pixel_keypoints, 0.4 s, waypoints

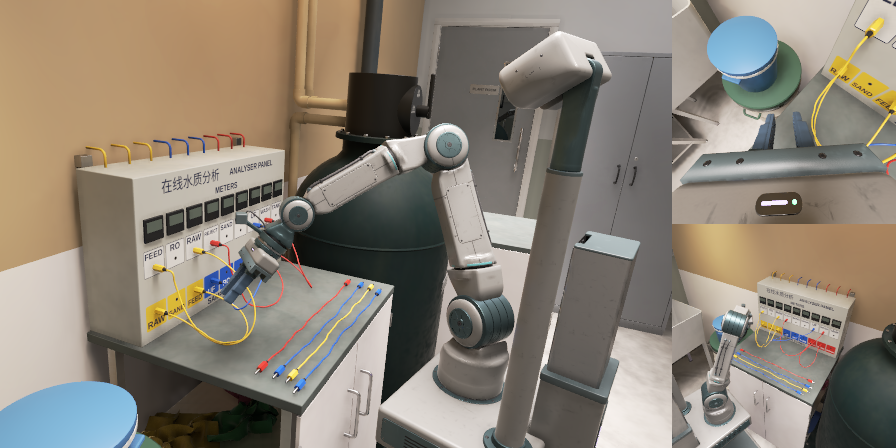R -228 149 985, -64 77 -2, -38 -29 88, 25. Base. Camera 605, 7 -96 -28

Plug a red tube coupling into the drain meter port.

R447563545427640524413629512 B500500500
